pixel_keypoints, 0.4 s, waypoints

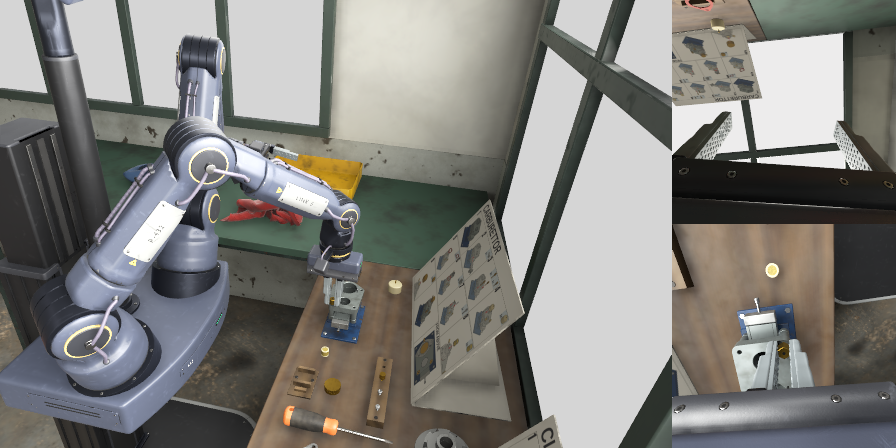R -7 167 1038, -5 86 50, -97 -17 19, 11. L -136 -158 1311, 96 29 -5, 23 -63 74, 110. Base. Camera 757, 5 -86 -50

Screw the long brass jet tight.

R499543500499613498492606502 L411397499458397499444434499 B500500500
